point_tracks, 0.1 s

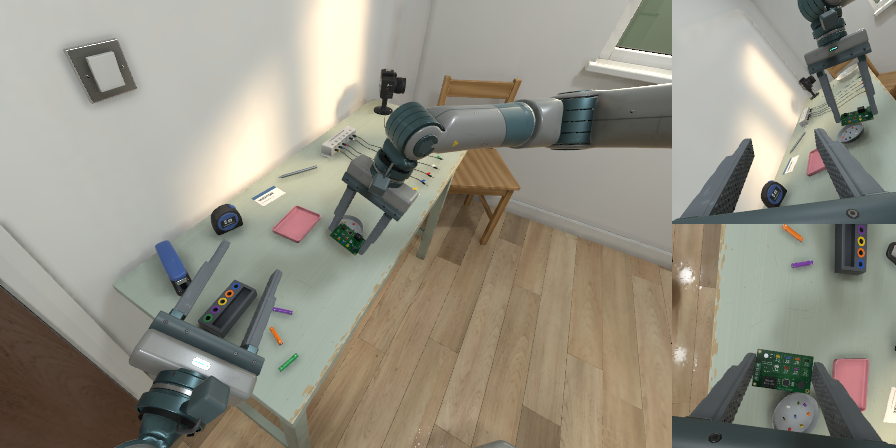R 28 26 665, -36 66 66, -78 -61 18, 69. L -127 61 457, 18 -65 73, 82 52 26, 75. Camera 1390, 3 -72 -69
0: (373.5, 194.2, 0.587)
1: (365.0, 248.2, 0.657)
2: (332.1, 222.5, 0.674)
10: (207.9, 342.1, 0.369)
11: (275.6, 280.3, 0.469)
12: (217.5, 248.8, 0.445)

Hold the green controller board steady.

0: (367.8, 188.8, 0.559)
1: (359.9, 239.4, 0.643)
2: (324.2, 225.0, 0.632)
10: (249.1, 322.9, 0.442)
11: (296.1, 271.9, 0.546)
12: (248.4, 244.2, 0.513)
